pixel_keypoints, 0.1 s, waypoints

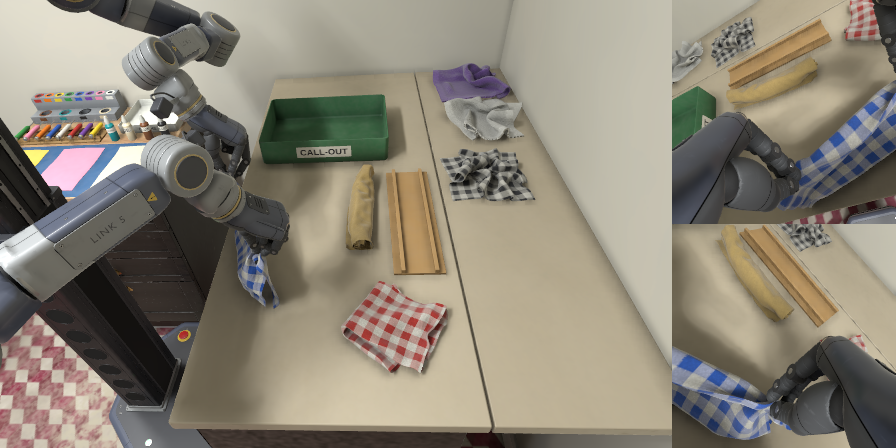R -128 38 711, -16 67 73, 93 -15 34, 0, tips 14 40 125, 24 50 126, 6 51 125, -10 43 56, -22 42 51. L -212 -98 829, -7 81 59, -99 4 -16, 0, tips 15 -40 125, 23 -46 124, 7 -52 126, -10 -43 56, -22 -42 50. Base. Camera 641, -7 -72 -70

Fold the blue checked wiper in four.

R435458511426533509436531509t503520493i497490496m500492496r500498501l501499501 L391345509391430508401430508t501481493i498506497m498510496r500500500l500500500 B500500500
